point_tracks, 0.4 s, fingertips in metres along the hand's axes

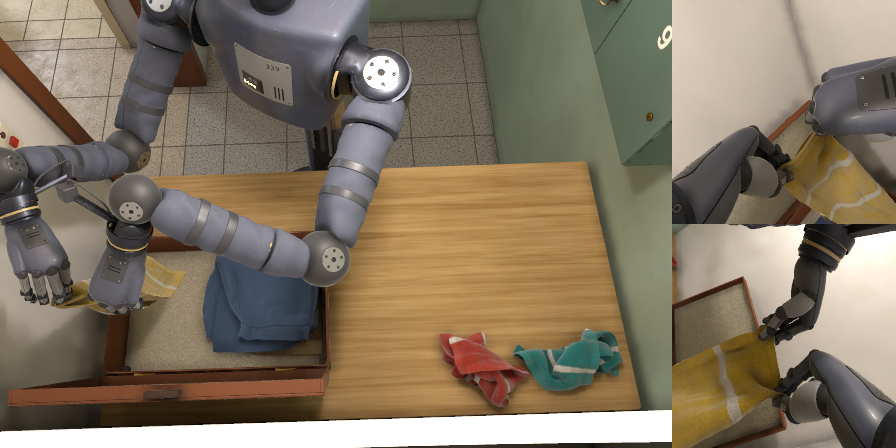R -471 117 893, -9 81 58, 67 48 -57, 0, tips 17 39 124, 21 54 127, 5 53 127, -12 47 122, -28 49 109. L -373 117 889, -19 35 92, 31 -87 39, 0, tips 15 -42 124, 22 -56 127, 3 -49 126, -12 -47 121, -28 -49 109. Base. Camera 1402, -2 -35 -94
0: (43.9, 235.6, 0.824)
1: (58.1, 288.3, 0.898)
2: (62.4, 294.8, 0.887)
3 thumb: (0.017, 0.039, 0.124)
4 index: (0.021, 0.054, 0.127)
5 middle: (0.005, 0.053, 0.127)
6 ring: (-0.012, 0.047, 0.122)
7 little: (-0.028, 0.049, 0.109)
10: (101.0, 273.1, 0.778)
11: (119.4, 286.0, 0.893)
12: (113.9, 296.8, 0.885)
13 thumb: (0.015, -0.042, 0.124)
14 index: (0.022, -0.056, 0.127)
15 middle: (0.003, -0.049, 0.126)
16 ring: (-0.012, -0.047, 0.121)
17 little: (-0.028, -0.049, 0.109)
base: (0.000, 0.000, 0.000)

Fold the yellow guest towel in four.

0: (46.1, 231.4, 0.823)
1: (59.6, 284.7, 0.897)
2: (63.9, 291.0, 0.886)
3 thumb: (0.022, 0.082, 0.097)
4 index: (0.019, 0.026, 0.112)
5 middle: (0.005, 0.037, 0.118)
6 ring: (-0.012, 0.047, 0.121)
10: (103.4, 268.6, 0.778)
11: (121.1, 282.3, 0.892)
12: (115.5, 293.0, 0.884)
13 thumb: (0.022, -0.085, 0.096)
14 index: (0.018, -0.024, 0.112)
15 middle: (0.006, -0.034, 0.117)
